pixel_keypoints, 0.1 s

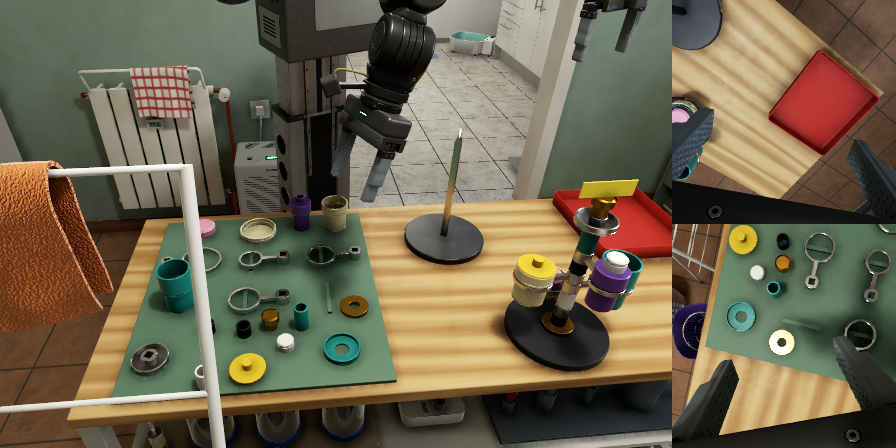R 27 -67 754, -31 86 40, -51 -50 70, 79. L 488 -320 886, 0 81 58, 87 -28 39, 110. Base. Camera 647, 0 -81 -58

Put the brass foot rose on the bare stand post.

R540343524536470519496435502 L785137500 B500500500
